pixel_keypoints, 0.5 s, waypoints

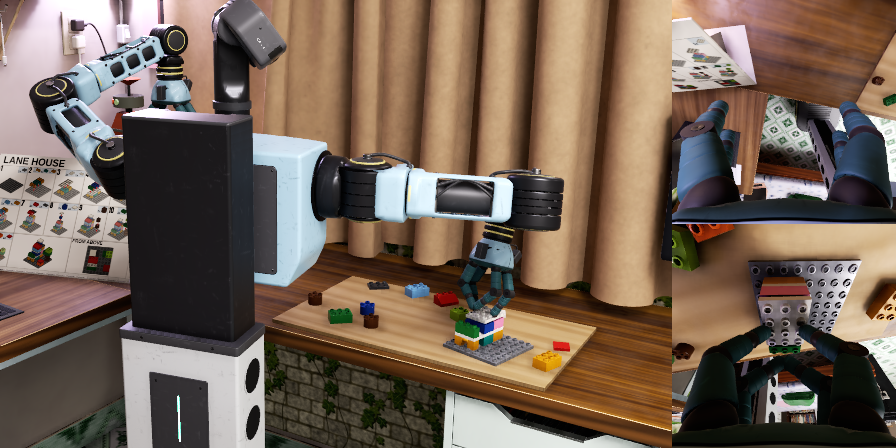R 286 163 1722, -24 97 1, 70 18 -69, 28, tips 18 -21 131, 19 23 132, -19 5 126, -19 -5 126. L -376 -198 1988, -1 96 27, 94 10 -32, 112, tips 19 66 131, 19 -66 131, -19 -66 131, -19 66 131. Base. Camera 1453, 1 -96 -27

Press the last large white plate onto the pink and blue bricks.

R656548502633632499647639505t500524489i500460479m500481488r500519488 L334292500362373500311367500 B500500500
